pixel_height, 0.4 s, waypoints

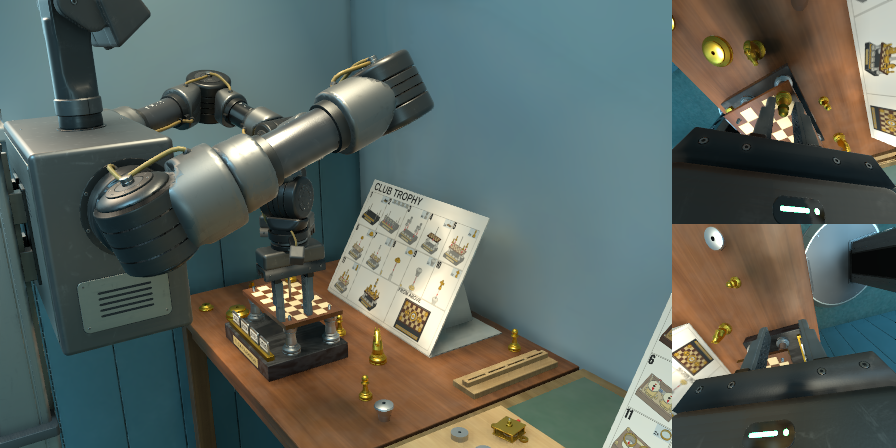R -96 504 1113, 0 100 0, -90 0 -43, 40. L -124 533 1413, 0 100 0, 98 0 -21, 24. Base. Camera 674, -1 30 95, 100 4 0

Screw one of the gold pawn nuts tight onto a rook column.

R293310171 L289265142500401500500 B500500500
